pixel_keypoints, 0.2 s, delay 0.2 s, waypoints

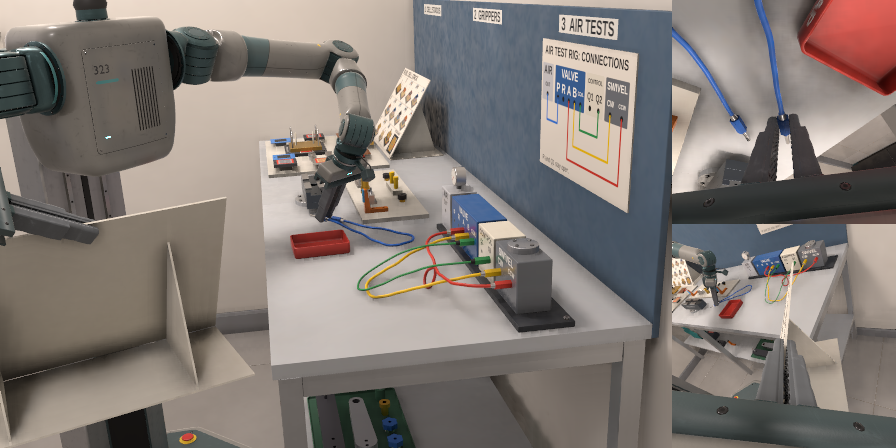R -331 9 966, 64 24 73, 42 69 -59, 3. L -30 -23 1847, -31 74 60, -69 26 -67, 15. Base. Camera 1450, -6 -95 -31

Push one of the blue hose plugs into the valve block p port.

R162475498248501498252515501 L508420482493476491500472484
